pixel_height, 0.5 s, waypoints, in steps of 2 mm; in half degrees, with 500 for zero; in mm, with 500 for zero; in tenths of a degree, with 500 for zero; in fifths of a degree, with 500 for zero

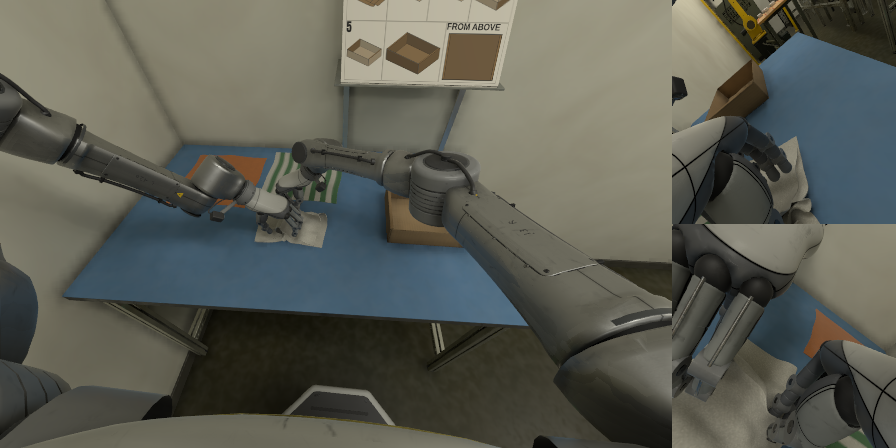R -143 588 556, -4 100 -2, -100 -4 8, 0, tips 17 40 136, 25 55 136, 7 55 137, -11 52 131. L -157 567 446, 4 100 6, -100 4 -1, 56, tips 13 -15 134, 25 -87 135, 7 -87 135, -11 -87 132. Base. Head 5 50. Camera 1414, 0 77 64, 100 0 0

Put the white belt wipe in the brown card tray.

R291207415500500500501t504529489i497487494m499490495r500500500 L281230425500500500499t500499500i500501500m500500500r500500500 B500500500
